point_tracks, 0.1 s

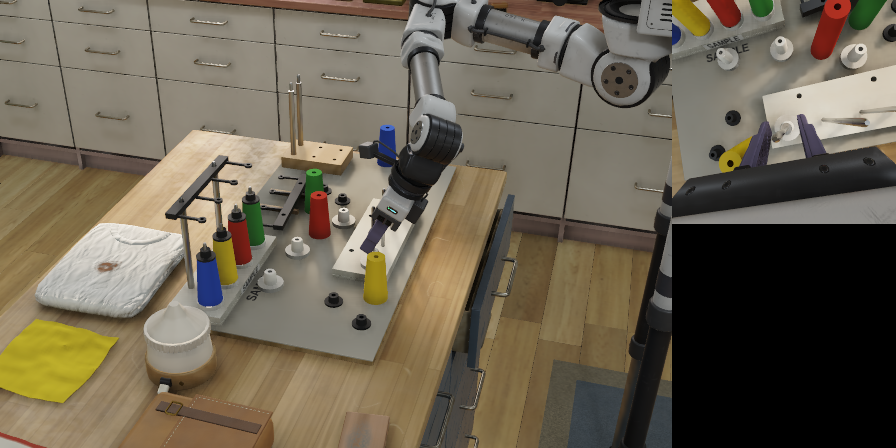R 61 24 1526, -42 69 59, 31 -50 81, 37. Base. Camera 897, -1 -85 -52
0: (404.3, 186.3, 1.455)
1: (366.5, 246.4, 1.503)
2: (375.9, 229.1, 1.549)
base: (0.000, 0.000, 0.000)

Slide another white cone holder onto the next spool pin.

0: (399.7, 159.1, 1.427)
1: (361.3, 221.2, 1.475)
2: (371.1, 204.3, 1.521)
